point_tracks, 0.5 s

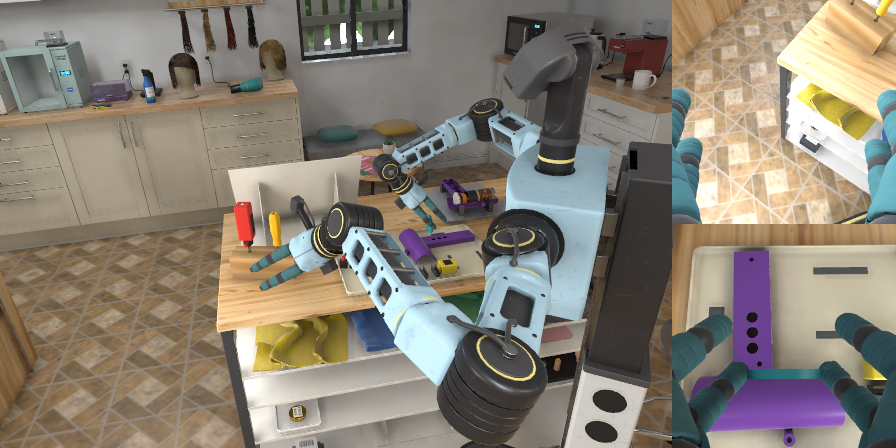R 289 -23 1457, 67 60 43, 17 44 -88, 63, tips 19 -40 131, 19 40 131, -19 32 132, -19 -33 132. L -86 70 913, -52 30 80, 72 -36 60, 112, tips 19 66 131, 19 -66 131, -19 -66 131, -19 66 131. Base. Camera 793, -6 -89 -46
0: (407.6, 189.7, 1.406)
1: (427.5, 209.4, 1.494)
2: (437.1, 221.2, 1.421)
3: (0.019, -0.040, 0.131)
4: (0.019, 0.040, 0.131)
5: (-0.019, 0.032, 0.132)
6: (-0.019, -0.033, 0.132)
10: (320.5, 243.0, 0.817)
11: (315.0, 246.6, 0.952)
12: (260.4, 275.4, 0.874)
13: (0.019, 0.066, 0.131)
14: (0.019, -0.066, 0.131)
15: (-0.019, -0.066, 0.131)
16: (-0.019, 0.066, 0.131)
base: (0.000, 0.000, 0.000)

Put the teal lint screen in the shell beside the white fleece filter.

0: (425.7, 161.0, 1.516)
1: (443.5, 180.4, 1.605)
2: (453.4, 190.0, 1.532)
3: (0.019, -0.039, 0.131)
4: (0.019, 0.039, 0.131)
5: (-0.019, 0.018, 0.129)
6: (-0.019, -0.019, 0.129)
10: (320.8, 242.7, 0.817)
11: (315.2, 246.4, 0.953)
12: (260.6, 275.2, 0.874)
